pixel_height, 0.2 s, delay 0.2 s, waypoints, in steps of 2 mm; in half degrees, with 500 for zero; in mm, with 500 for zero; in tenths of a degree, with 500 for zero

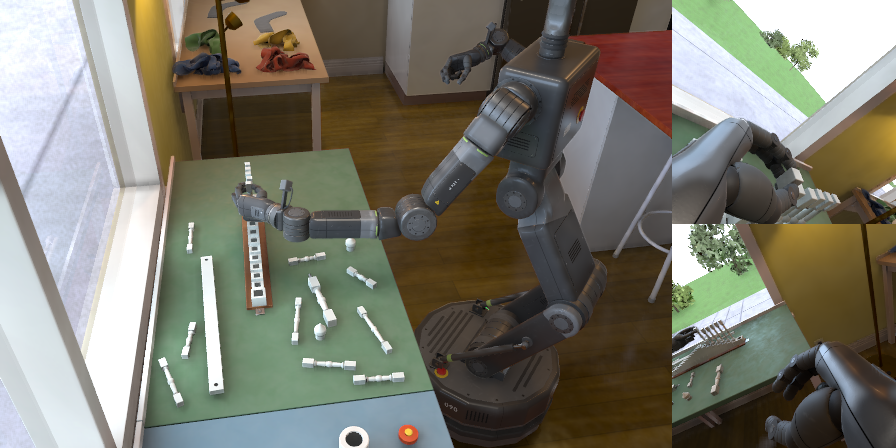R 397 816 1927, -30 50 -81, -94 0 35, 24, tips 15 27 124, 24 66 125, 6 66 125, -10 40 66, -22 39 59. L -240 904 1396, -19 8 98, 98 1 19, 10, tips 15 -36 123, 24 -62 125, 6 -61 125, -10 -43 56, -22 -42 51. Base. Camera 1893, 0 59 80, 100 0 0

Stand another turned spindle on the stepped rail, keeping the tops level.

R453079538500500500501t501499500i500500500m500500500r500500500l500500498 L249189490500500500490t501484494i499508498m500508497r500500500l501501501 B500500500
